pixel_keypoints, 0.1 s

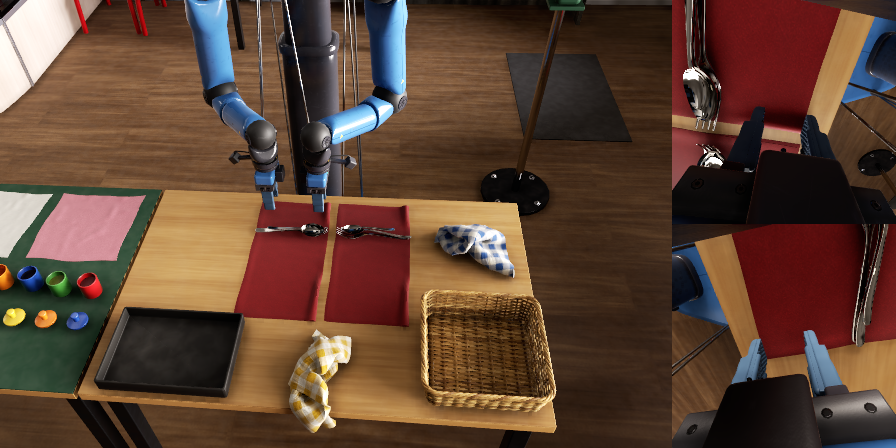R -181 -70 1634, 3 69 72, -9 72 -69, 43. L -45 -62 1622, 3 70 72, 10 -71 69, 41. Base. Camera 1156, -3 -70 -72

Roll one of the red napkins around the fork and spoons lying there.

R430414502 L481418502 B500500500
